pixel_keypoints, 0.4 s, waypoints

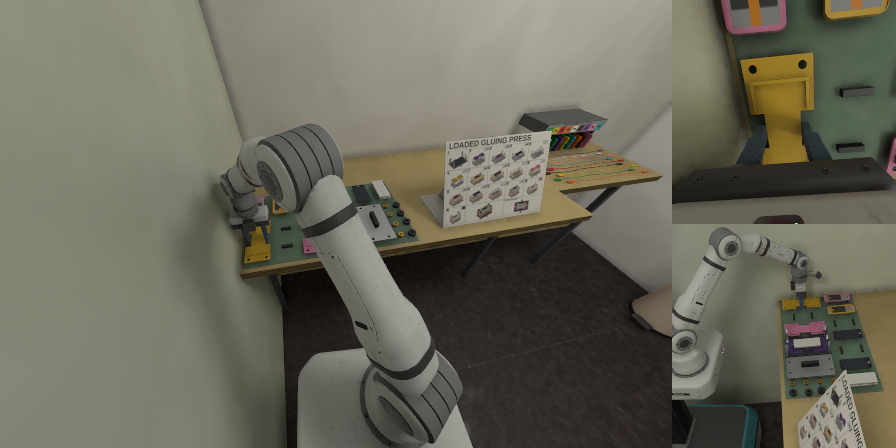R -268 47 766, -1 70 71, 98 -14 14, 46. Camera 1456, 0 -70 -72

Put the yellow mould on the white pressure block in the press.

R411477491412518493429515491
